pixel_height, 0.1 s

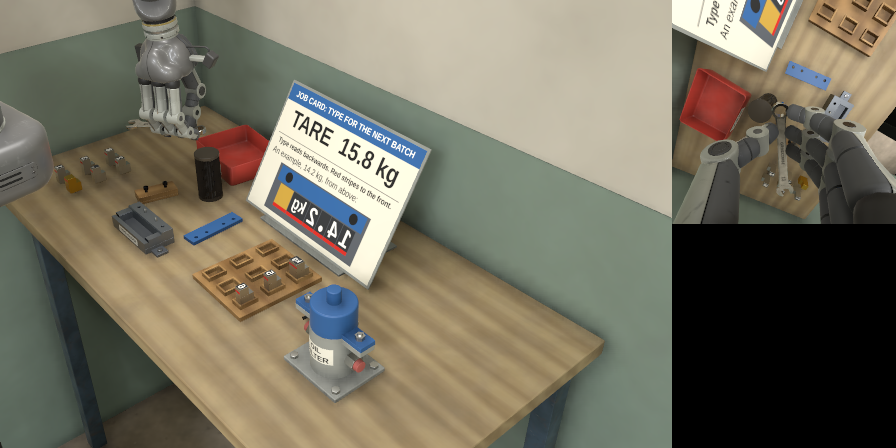R -284 635 1277, 9 100 2, -44 6 -90, 7, tips 0 -19 176, 30 11 176, 0 11 177, -30 14 178. Base. Camera 818, 0 56 83, 100 0 0

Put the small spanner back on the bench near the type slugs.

R177112183496478500493t500520492i500488495m500490496r500490496 B500500500
